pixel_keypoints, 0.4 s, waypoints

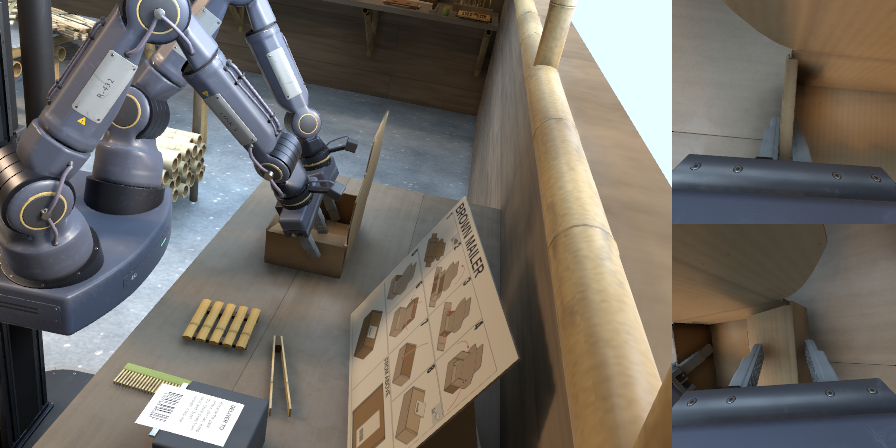R -36 31 1301, 29 65 70, -24 76 -61, 50. L -2 -23 1525, 32 88 35, -20 43 -88, 9. Base. Camera 691, 13 -88 -45

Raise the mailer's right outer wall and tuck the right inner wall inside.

R459459538483524515476551508 L481413500497487502500480498 B500500500
